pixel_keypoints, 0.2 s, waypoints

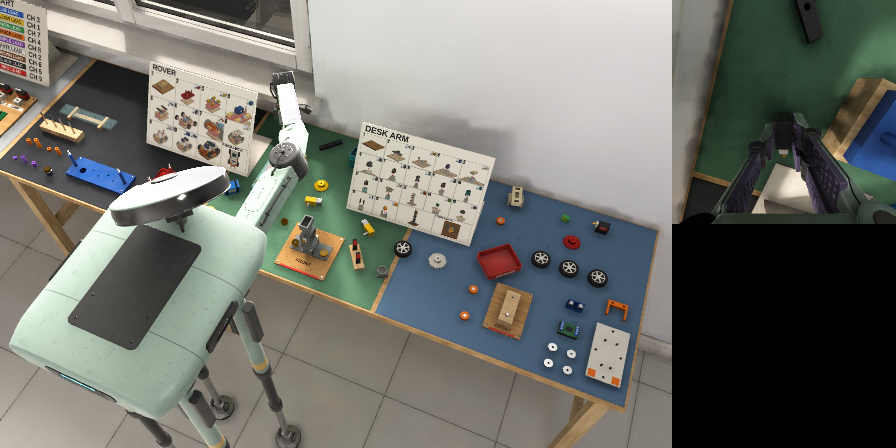R -163 -318 2223, 3 58 82, -2 82 -58, 19. Base. Camera 1669, -3 -57 -82

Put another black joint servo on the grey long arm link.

R450323492453357490454363494 B500500500
